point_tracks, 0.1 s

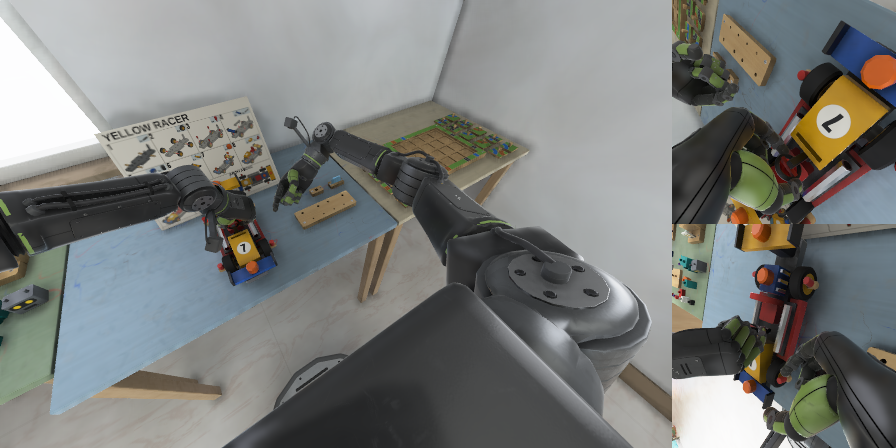R -147 -53 604, -22 87 -45, -66 21 72, 26, tips 15 19 124, 15 75 125, 6 44 74, -10 40 66, -21 39 60. L -278 0 612, -55 33 77, -77 15 -62, 18, tips 15 -24 124, 16 -69 125, 6 -45 63, -10 -43 56, -22 -42 51. Base. Camera 588, 0 -62 -78
0: (293.7, 169.1, 0.658)
1: (284.3, 200.8, 0.587)
2: (276.1, 205.5, 0.620)
3: (0.015, 0.019, 0.124)
4: (0.015, 0.075, 0.125)
5: (0.006, 0.044, 0.074)
6: (-0.010, 0.040, 0.066)
7: (-0.021, 0.039, 0.060)
10: (242.9, 205.8, 0.520)
11: (224.9, 223.9, 0.600)
12: (239.6, 221.8, 0.623)
13: (0.015, -0.024, 0.124)
14: (0.016, -0.069, 0.125)
15: (0.006, -0.045, 0.063)
16: (-0.010, -0.043, 0.056)
17: (-0.022, -0.042, 0.051)
base: (0.000, 0.000, 0.000)

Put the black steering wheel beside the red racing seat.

0: (293.7, 169.2, 0.658)
1: (284.4, 200.8, 0.587)
2: (276.1, 205.5, 0.620)
4: (0.014, 0.075, 0.125)
6: (-0.010, 0.041, 0.066)
10: (243.7, 206.3, 0.522)
11: (228.7, 223.9, 0.607)
12: (237.5, 222.6, 0.621)
13: (0.016, -0.036, 0.122)
14: (0.016, -0.058, 0.123)
16: (-0.011, -0.043, 0.056)
